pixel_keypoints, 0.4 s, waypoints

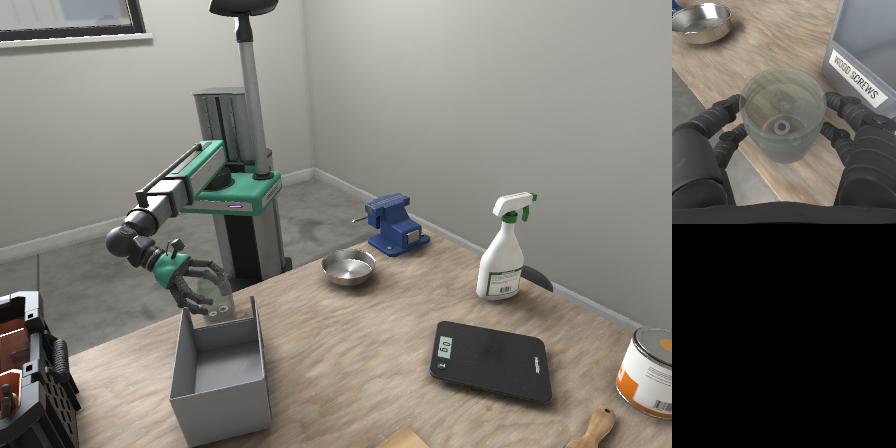R -295 166 972, 86 50 8, -19 46 -87, 79, tips 18 -47 147, 18 48 147, -18 48 147, -18 -48 147. Camera 642, -5 -89 -46

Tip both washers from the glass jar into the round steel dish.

R334564500385588488372614513t500531495i500456489m500456489r500542490
